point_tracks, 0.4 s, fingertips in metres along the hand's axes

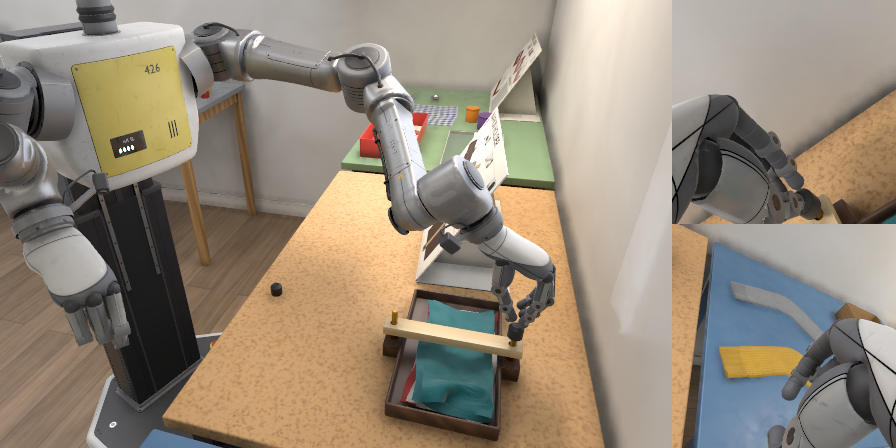R -289 144 615, 5 88 48, 68 32 -66, 14, tips 16 30 122, 18 72 124, 7 47 80, -11 43 71. L 286 141 749, 8 87 48, -95 -7 30, 2, tips 17 -41 134, 25 -59 136, 7 -59 135, -11 -56 131. Base. Camera 627, -3 -87 -50
0: (82.2, 256.1, 0.558)
1: (105.6, 328.7, 0.626)
2: (115.5, 341.0, 0.604)
3 thumb: (0.016, 0.030, 0.122)
4 index: (0.018, 0.072, 0.124)
5 middle: (0.007, 0.047, 0.080)
6 ring: (-0.011, 0.043, 0.071)
10: (525.5, 248.2, 0.692)
11: (510.2, 312.4, 0.752)
12: (524.8, 314.2, 0.746)
13 thumb: (0.017, -0.041, 0.134)
14 index: (0.025, -0.059, 0.136)
15 middle: (0.007, -0.059, 0.135)
16 ring: (-0.011, -0.056, 0.131)
base: (0.000, 0.000, 0.000)

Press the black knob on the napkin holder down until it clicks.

0: (82.3, 256.2, 0.558)
1: (105.7, 328.9, 0.626)
2: (115.5, 341.1, 0.604)
3 thumb: (0.017, 0.030, 0.122)
6 ring: (-0.011, 0.044, 0.071)
10: (524.3, 251.2, 0.694)
11: (509.6, 315.0, 0.754)
12: (523.1, 316.7, 0.748)
13 thumb: (0.018, -0.051, 0.132)
14 index: (0.023, -0.051, 0.134)
15 middle: (0.007, -0.054, 0.134)
16 ring: (-0.011, -0.055, 0.131)
